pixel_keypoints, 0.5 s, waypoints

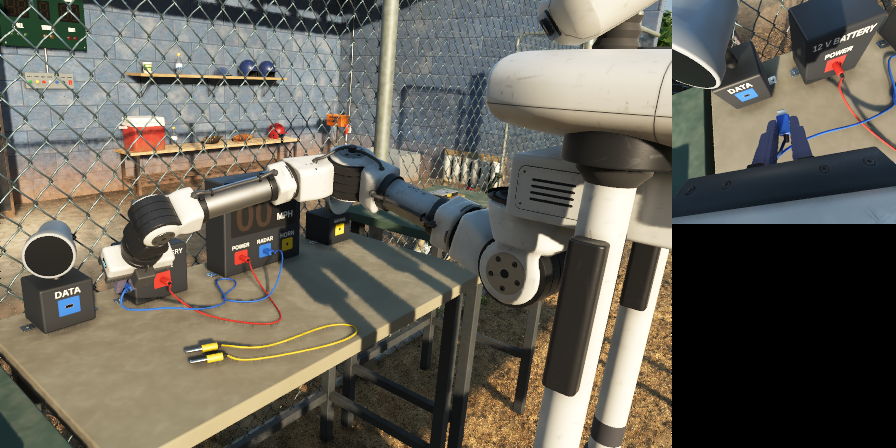R -390 112 967, -48 52 70, 76 -15 64, 17. Base. Camera 500, 4 -96 -28

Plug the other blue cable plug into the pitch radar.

R262543487240590487251587478 B500500500
